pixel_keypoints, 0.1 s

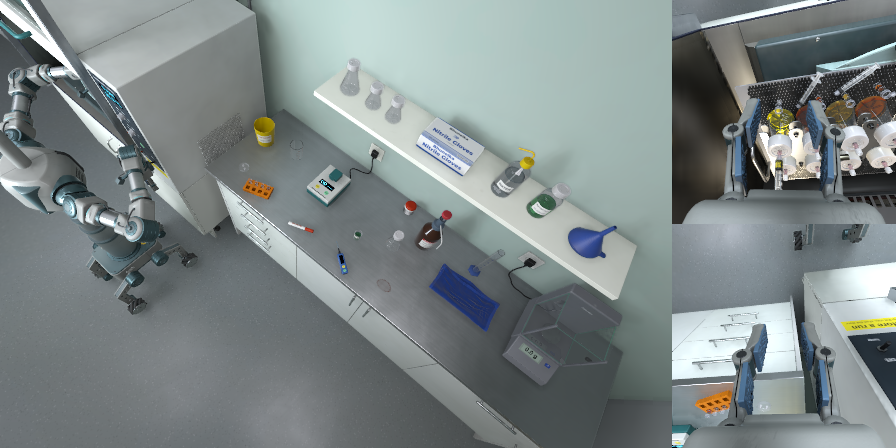R -843 -179 1489, -11 45 89, -73 -64 24, 36. L -1168 -628 1708, -5 41 91, -62 -72 29, 49. Base. Camera 1502, 11 -45 -89

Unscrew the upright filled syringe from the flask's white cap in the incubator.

R305417500320446500313435500 L274289510284310509290322509 B500500500
